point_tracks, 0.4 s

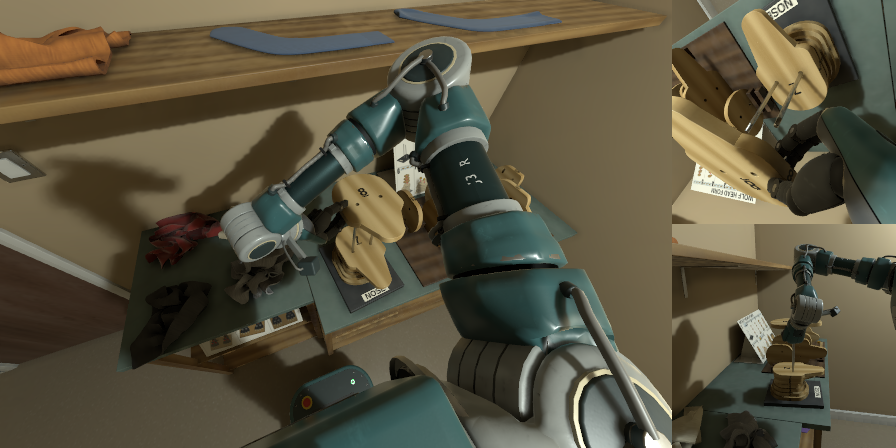R 17 -33 506, 69 -60 42, 3 59 80, 11, tips 15 34 124, 24 59 125, 6 60 125, -10 43 56, -22 42 51. Base. Head -20 53. Camera 723, 0 -59 -80
0: (302.7, 241.7, 0.456)
1: (342.3, 203.6, 0.493)
2: (342.4, 212.5, 0.518)
3: (0.015, 0.034, 0.124)
4: (0.024, 0.059, 0.125)
5: (0.006, 0.060, 0.125)
6: (-0.010, 0.043, 0.056)
7: (-0.022, 0.042, 0.051)
base: (0.000, 0.000, 0.000)
head: (-0.351, 0.930)

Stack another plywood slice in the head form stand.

0: (304.7, 249.3, 0.478)
1: (342.2, 213.5, 0.520)
2: (342.1, 218.6, 0.536)
3: (0.016, 0.054, 0.117)
4: (0.022, 0.049, 0.122)
5: (0.006, 0.053, 0.121)
6: (-0.010, 0.042, 0.056)
head: (-0.350, 0.929)
